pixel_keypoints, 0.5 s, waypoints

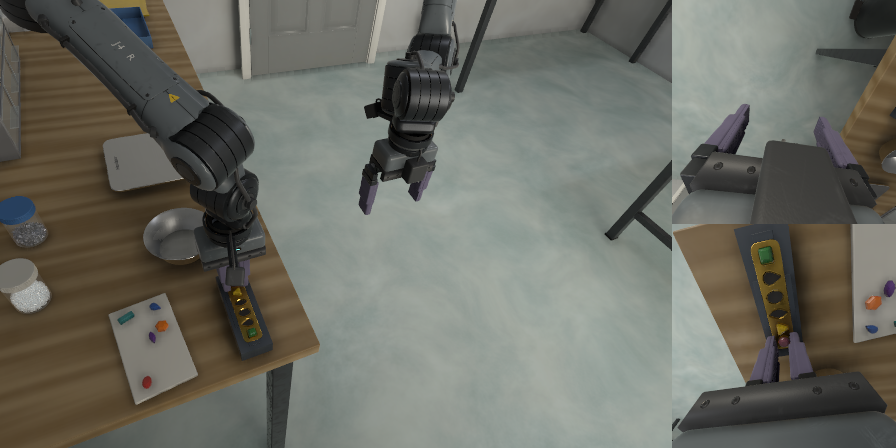R -170 90 720, -12 66 74, -90 24 -36, 19. L 98 -46 773, -12 66 74, -90 24 -36, 94. Camera 654, 12 -66 -74

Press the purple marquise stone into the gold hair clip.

R374509453392580453370582463 L569381500
